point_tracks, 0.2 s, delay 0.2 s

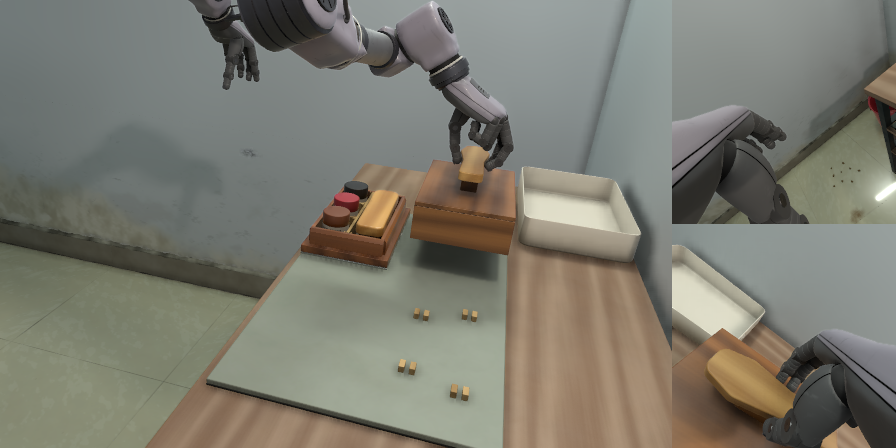R 233 -110 961, -7 90 42, 96 17 -22, 39, tips 15 20 125, 23 74 126, 5 73 125, -12 42 56, -28 40 51. L -214 -322 1277, -7 90 42, -35 37 -86, 96, tips 15 12 123, 26 -105 124, 5 -106 125, -16 -106 122, -40 -102 103. Base. Camera 479, 7 -90 -42
0: (486.1, 85.9, 0.911)
1: (455.7, 155.0, 0.968)
2: (491.3, 160.2, 0.955)
3: (0.015, 0.020, 0.125)
4: (0.023, 0.074, 0.126)
5: (0.005, 0.073, 0.125)
6: (-0.012, 0.042, 0.056)
7: (-0.028, 0.040, 0.051)
10: (238.8, 22.2, 1.226)
11: (225.7, 83.0, 1.227)
12: (251.4, 74.9, 1.327)
13: (0.015, 0.012, 0.123)
14: (0.026, -0.105, 0.124)
15: (0.005, -0.106, 0.125)
16: (-0.016, -0.106, 0.122)
17: (-0.040, -0.102, 0.103)
base: (0.000, 0.000, 0.000)

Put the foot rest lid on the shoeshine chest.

0: (487.3, 80.7, 0.908)
1: (461.1, 151.0, 0.963)
2: (487.8, 154.9, 0.954)
3: (0.018, 0.054, 0.113)
4: (0.022, 0.055, 0.121)
5: (0.005, 0.056, 0.119)
7: (-0.027, 0.040, 0.051)
10: (239.2, 22.2, 1.226)
11: (226.1, 83.0, 1.227)
12: (251.7, 74.8, 1.327)
